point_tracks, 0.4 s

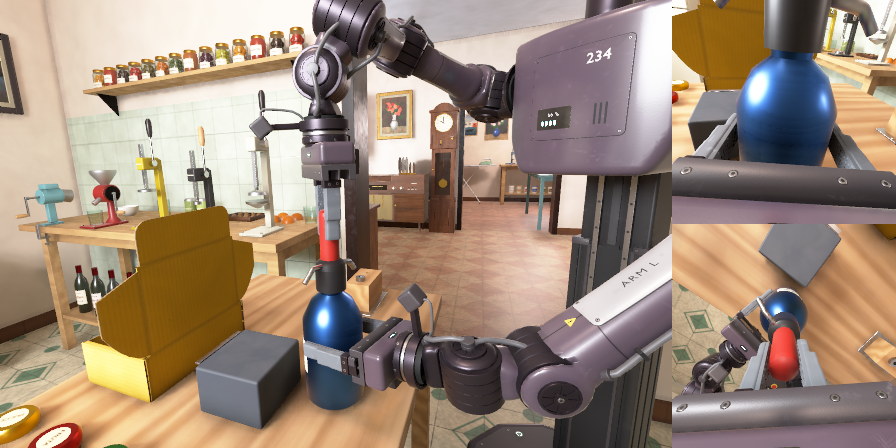R -11 7 490, 3 98 19, -32 -17 93, 28. L -4 173 522, -78 0 63, 62 -17 77, 90. Base. Camera 1126, -4 -98 -19
0: (324.3, 143.5, 0.468)
1: (332.7, 231.1, 0.468)
2: (322.8, 225.1, 0.513)
10: (402.5, 353.6, 0.446)
11: (353.0, 320.7, 0.564)
12: (308.6, 350.8, 0.480)
base: (0.000, 0.000, 0.000)

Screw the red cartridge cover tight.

0: (324.2, 143.9, 0.468)
1: (336.1, 233.9, 0.453)
2: (320.0, 223.6, 0.528)
10: (403.0, 353.4, 0.447)
11: (356.3, 318.5, 0.572)
12: (304.1, 354.5, 0.472)
